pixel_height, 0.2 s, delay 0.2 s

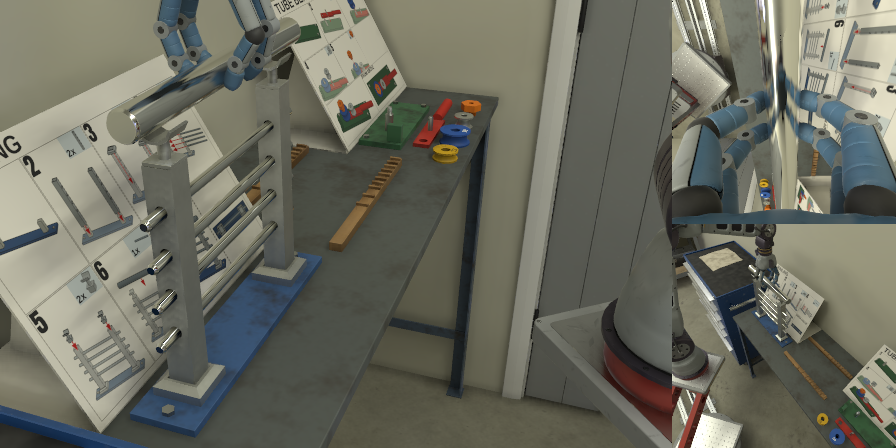R -117 216 734, 0 100 1, -94 0 34, 24, tips 19 -21 146, 18 19 146, -18 19 146, -18 -21 146. Base. Camera 539, 0 47 88, 100 0 0

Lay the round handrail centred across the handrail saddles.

R220077313500500500485t500528487i500463479m500460477r500540477 B500500500
